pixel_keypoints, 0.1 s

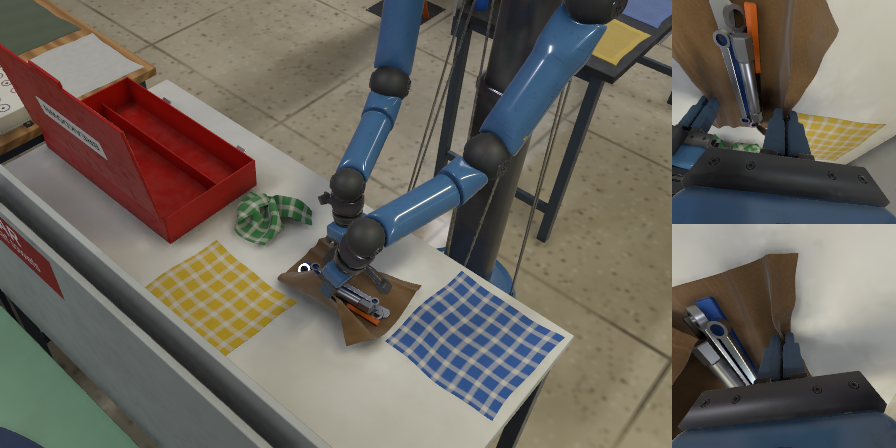R 27 85 1706, 1 77 64, 66 -48 57, 7. L -13 140 1532, -31 51 80, -67 48 -57, 8. Base. Camera 1305, 3 -69 -72

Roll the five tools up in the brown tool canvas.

R509488505508552501513547499 L515536500494586498500579496 B500500500
